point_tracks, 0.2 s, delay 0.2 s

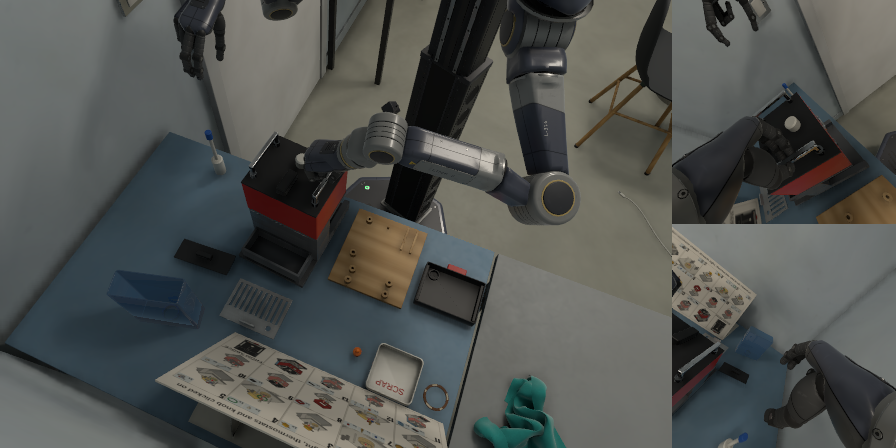R -264 -331 909, -14 67 73, -38 65 -66, 70, tips 15 4 124, 24 89 125, 7 89 125, -10 40 66, -21 39 59. L -20 -103 941, -4 47 88, 89 42 -19, 6, tips 15 -36 124, 24 -56 125, 6 -56 126, -10 -43 56, -22 -42 51. Base. Camera 1068, 4 -48 -88
0: (202.2, 1.8, 0.821)
1: (219.1, 53.6, 0.939)
2: (194.1, 71.3, 0.879)
3: (0.015, 0.004, 0.124)
4: (0.024, 0.089, 0.125)
5: (0.007, 0.089, 0.125)
6: (-0.010, 0.040, 0.066)
7: (-0.021, 0.039, 0.059)
10: (326.8, 138.8, 0.836)
11: (330.8, 177.2, 0.939)
12: (320.2, 172.4, 0.944)
13: (0.015, -0.036, 0.124)
14: (0.024, -0.056, 0.125)
15: (0.006, -0.056, 0.126)
16: (-0.010, -0.043, 0.056)
17: (-0.022, -0.042, 0.051)
base: (0.000, 0.000, 0.000)

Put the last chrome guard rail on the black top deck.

0: (202.1, 1.9, 0.821)
1: (219.0, 53.6, 0.939)
2: (194.0, 71.4, 0.878)
10: (326.8, 139.1, 0.836)
11: (330.7, 177.4, 0.939)
12: (320.2, 172.6, 0.944)
13: (0.015, -0.035, 0.124)
14: (0.024, -0.058, 0.125)
15: (0.006, -0.057, 0.126)
16: (-0.011, -0.043, 0.056)
17: (-0.021, -0.041, 0.052)
